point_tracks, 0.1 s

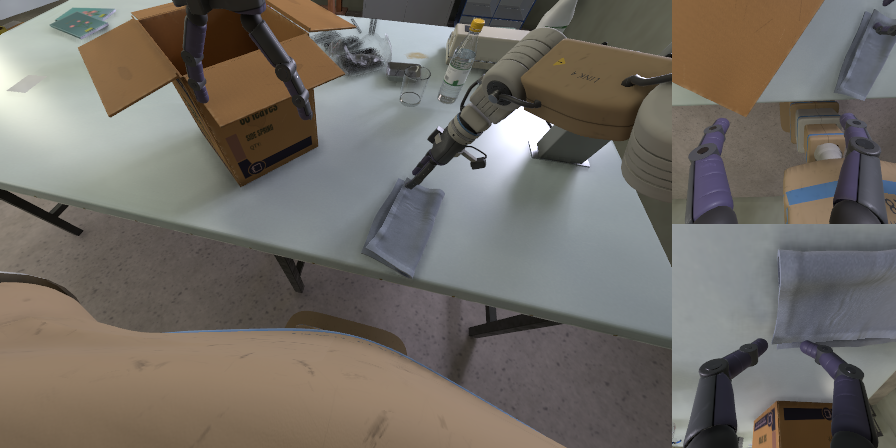R 194 -117 599, -34 41 85, -49 69 -53, 38, tips 0 -27 146, 0 27 146. L -112 -163 317, 0 50 87, 97 21 -12, 126, tips 0 75 146, 0 -74 147. Head 14 60. Camera 1256, 0 -50 -87
0: (447.8, 142.7, 0.497)
1: (416.0, 169.5, 0.614)
2: (408.8, 183.1, 0.583)
3: (0.000, -0.027, 0.146)
4: (0.000, 0.027, 0.146)
10: (208.3, -28.2, 0.213)
11: (302.6, 108.0, 0.308)
12: (200.1, 91.7, 0.325)
13: (0.000, 0.075, 0.146)
14: (0.000, -0.074, 0.147)
head: (0.244, 1.045)

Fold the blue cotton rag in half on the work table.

0: (443.7, 144.1, 0.509)
1: (412.7, 169.8, 0.626)
2: (405.4, 183.1, 0.595)
10: (208.2, -28.2, 0.212)
11: (302.6, 108.0, 0.308)
12: (200.0, 91.8, 0.325)
